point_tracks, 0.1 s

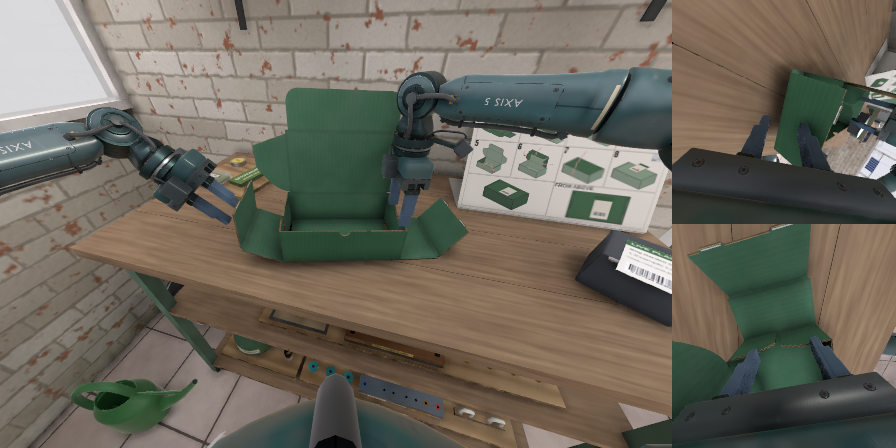R 132 -32 470, 0 80 60, 6 60 -80, 70. L -216 -25 462, 65 57 50, 75 -53 -38, 39. Base. Head 0 38. Camera 351, 0 -79 -61
0: (409.5, 151.3, 0.398)
1: (392.3, 197.1, 0.506)
2: (404.4, 220.7, 0.435)
10: (171.1, 171.0, 0.402)
11: (238.8, 202.7, 0.451)
12: (222.4, 218.5, 0.473)
base: (0.000, 0.000, 0.000)
head: (-0.002, 0.663)

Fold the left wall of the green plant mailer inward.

0: (407.8, 159.0, 0.408)
1: (391.4, 202.1, 0.516)
2: (402.4, 225.7, 0.446)
10: (183.3, 166.9, 0.401)
11: (253.3, 195.0, 0.443)
12: (232.2, 217.0, 0.473)
